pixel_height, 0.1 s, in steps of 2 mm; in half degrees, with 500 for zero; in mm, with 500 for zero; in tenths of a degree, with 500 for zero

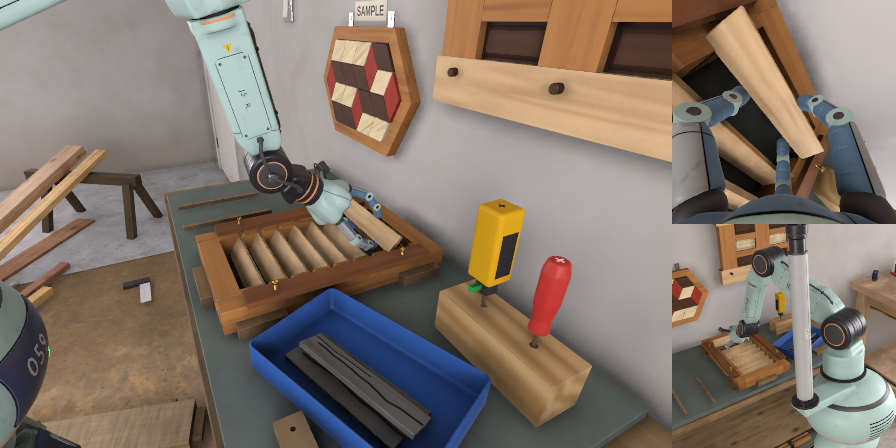R 64 370 694, 71 62 34, 66 -41 -63, 69, tips 0 -51 147, 23 13 151, -45 24 147. Base. Camera 1207, 0 47 88, 100 0 0

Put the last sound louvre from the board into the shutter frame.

R365223418500500500485t500502500i492495497m503501500 B500500500
